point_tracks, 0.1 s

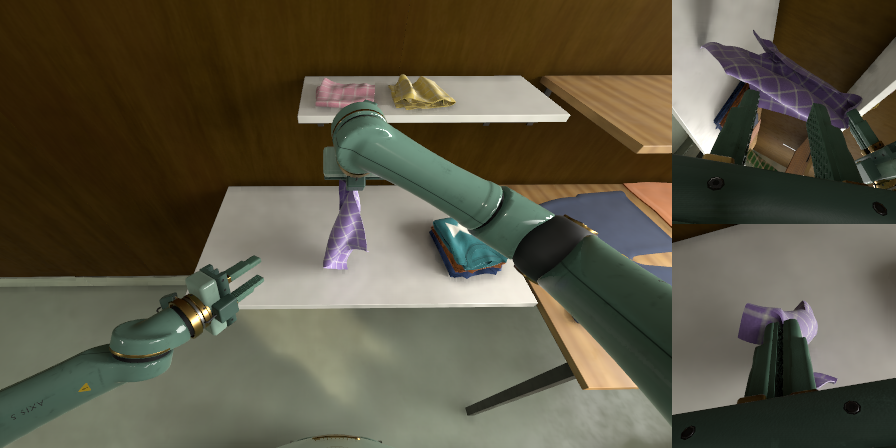R 34 -100 571, 0 7 100, 100 0 0, 2. L -163 95 537, 54 -39 74, 2 -88 -48, 39. Base. Head 0 48. Camera 1444, 0 -67 -74
0: (355.4, 158.7, 0.451)
1: (345.7, 176.4, 0.571)
2: (356.0, 176.3, 0.571)
10: (198.9, 307.9, 0.448)
11: (252.0, 258.4, 0.523)
12: (255.8, 281.6, 0.551)
base: (0.000, 0.000, 0.000)
head: (0.002, 0.836)

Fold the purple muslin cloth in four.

0: (359.0, 141.9, 0.421)
1: (348.6, 165.3, 0.541)
2: (358.5, 165.3, 0.541)
10: (206.1, 312.3, 0.467)
11: (255.9, 261.4, 0.533)
12: (260.2, 282.0, 0.566)
